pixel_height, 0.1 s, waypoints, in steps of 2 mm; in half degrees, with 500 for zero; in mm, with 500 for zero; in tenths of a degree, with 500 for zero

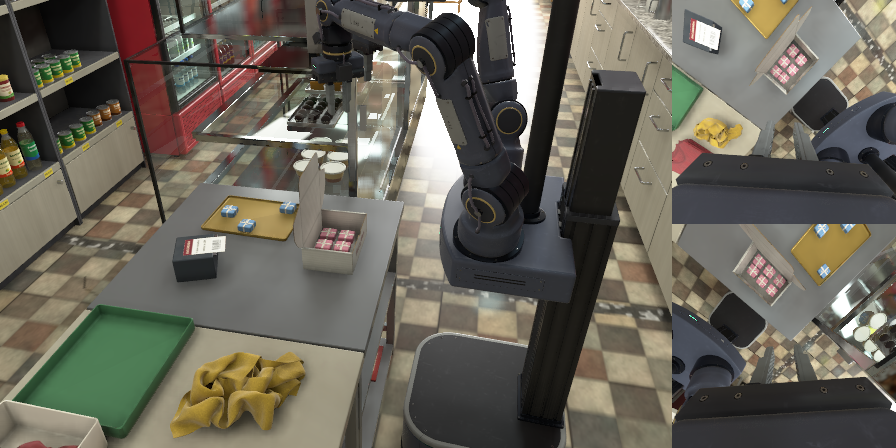R 60 481 1488, 0 100 1, -56 -1 83, 27. L -7 480 1244, 0 100 0, 91 0 40, 26. Base. Camera 1661, -2 54 84, 100 3 0

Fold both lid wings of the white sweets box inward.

R363086573500501500500 L338120574500499501500 B500500499
